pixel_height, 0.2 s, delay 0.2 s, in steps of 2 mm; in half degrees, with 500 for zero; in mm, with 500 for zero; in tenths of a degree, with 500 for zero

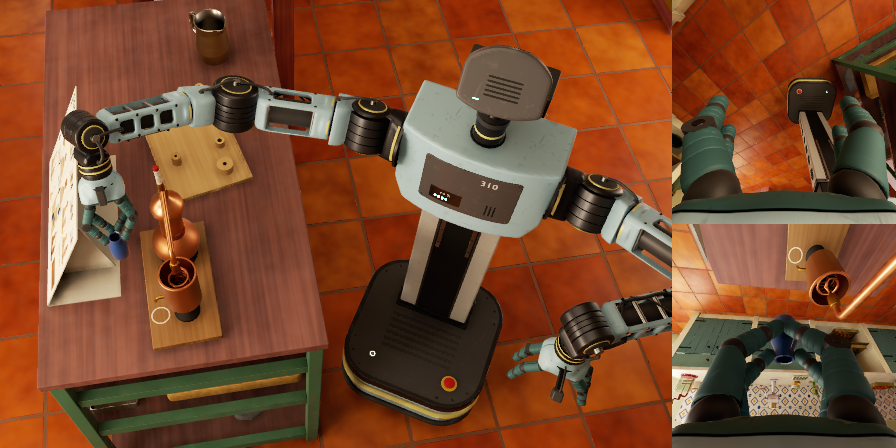R -385 1327 798, 11 91 -40, 96 0 27, 0, tips 19 -6 131, 19 7 130, -19 19 131, -19 -18 131. L 446 1355 519, 0 100 0, -93 0 38, 112, tips 19 66 131, 19 -66 131, -19 -66 131, -19 66 131. Base. Camera 2445, 3 85 53, 100 -4 0

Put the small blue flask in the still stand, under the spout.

R113230559500500500500t500501499i500497499m500497499r500504499 L549377545500500500500 B496506536
